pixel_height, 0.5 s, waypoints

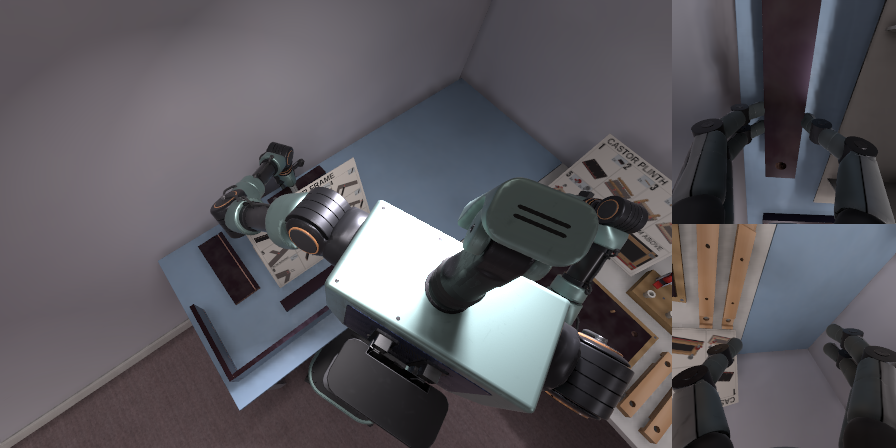R 605 864 457, -11 82 56, -86 -36 37, 93, tips 0 -56 146, 12 54 147, -12 53 147. L -166 1144 654, 2 100 2, 63 0 -77, 35, tips 0 26 144, 12 -26 146, -12 -26 146. Base. Camera 1195, 1 91 41, 100 -1 0

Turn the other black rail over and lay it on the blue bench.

R512207359521498566476t500513500i500487500m500487500 L315172093517508477485t500462480i500533486m500533486
